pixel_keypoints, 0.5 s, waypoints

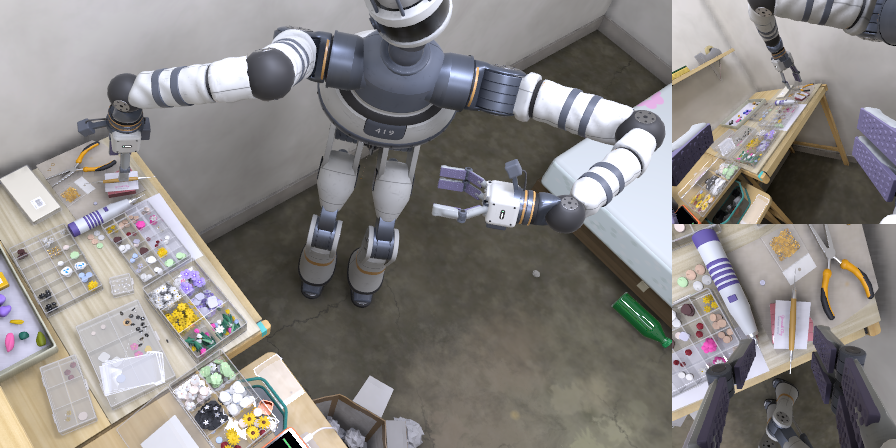R -446 -130 1422, -30 46 83, -23 -88 41, 53. L 183 -58 1249, -97 -18 15, 22 -49 85, 120. Camera 1285, 13 -54 -83

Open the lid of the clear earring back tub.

R269444486249526453236485454
